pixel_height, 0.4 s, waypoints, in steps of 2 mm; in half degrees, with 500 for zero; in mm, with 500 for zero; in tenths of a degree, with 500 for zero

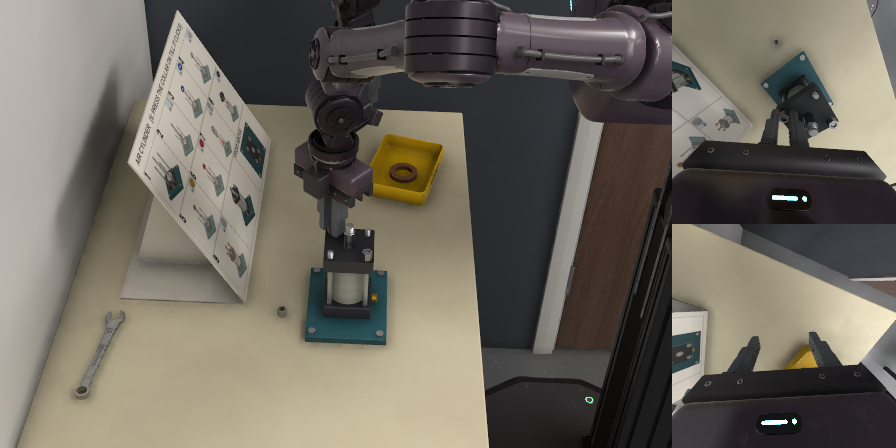R 47 1061 1589, 0 100 0, 92 0 38, 70. L 12 1000 1173, 0 100 0, 73 0 -69, 13. Base. Camera 1995, 1 65 76, 100 -2 0

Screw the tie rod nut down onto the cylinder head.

R351098467500500500500 L331223497500479501514 B500500500
